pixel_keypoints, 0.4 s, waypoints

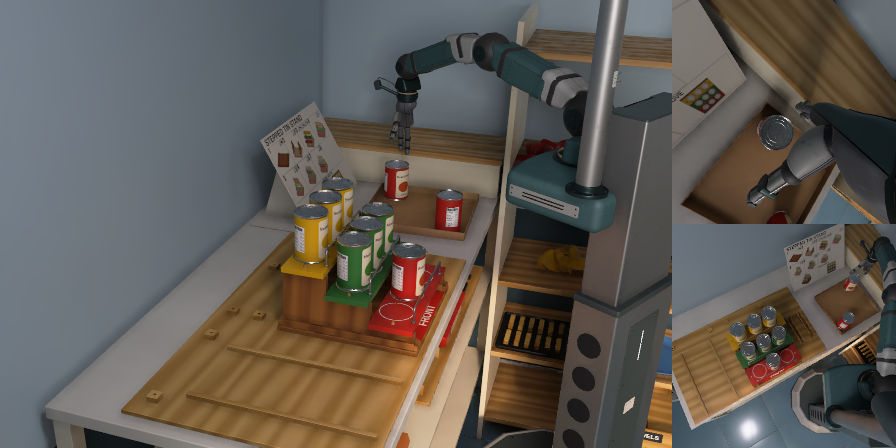R 186 -239 2458, -21 96 -19, 26 24 93, 96, tips 20 -13 123, 26 141 100, 4 145 109. Base. Camera 969, 1 -91 -41

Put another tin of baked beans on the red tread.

R566368513555413514562430513t500499499i500500500m500500500 B500500500
